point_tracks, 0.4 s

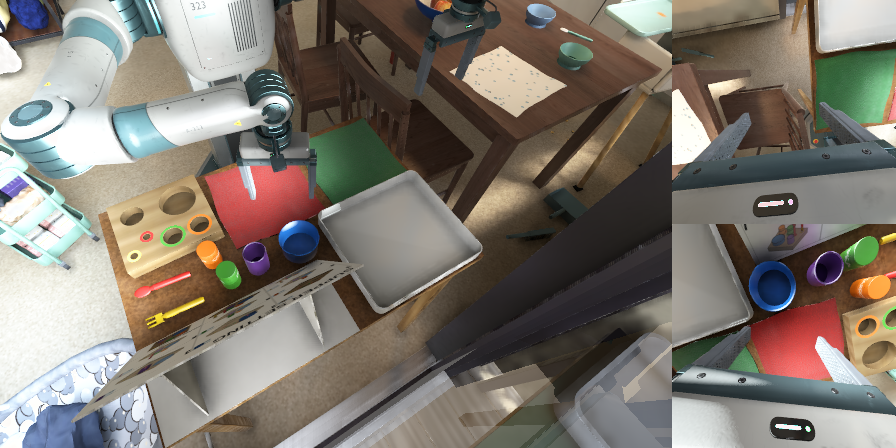R -124 -73 777, -5 51 86, -100 2 -7, 122. L 269 -369 874, -5 52 85, -86 41 -30, 128. Base. Camera 750, 5 -52 -85
0: (276.0, 155.4, 0.674)
1: (312.0, 190.7, 0.782)
2: (249.7, 191.6, 0.771)
10: (455.4, 33.9, 0.771)
11: (416.5, 88.6, 0.852)
12: (460.6, 72.1, 0.896)
base: (0.000, 0.000, 0.000)

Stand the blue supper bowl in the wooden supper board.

0: (292.6, 196.2, 0.666)
1: (326.2, 233.9, 0.763)
2: (265.9, 220.5, 0.774)
10: (455.3, 33.8, 0.771)
11: (416.5, 88.5, 0.852)
12: (460.5, 72.1, 0.896)
